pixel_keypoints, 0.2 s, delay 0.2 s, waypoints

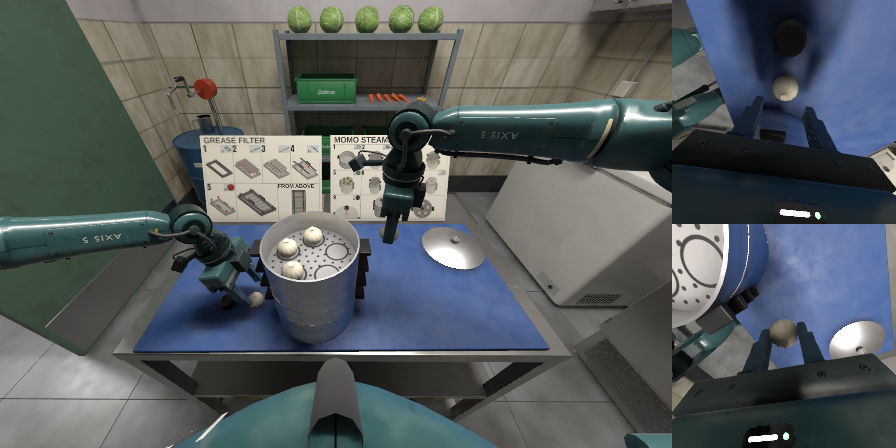R 113 14 471, -1 77 64, 27 -62 74, 36. L -199 153 529, 31 74 60, 9 -65 76, 56. Base. Head 0 40. Camera 527, 0 -77 -64

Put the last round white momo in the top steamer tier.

R535380334530490360525465365 L384545500 B500500500
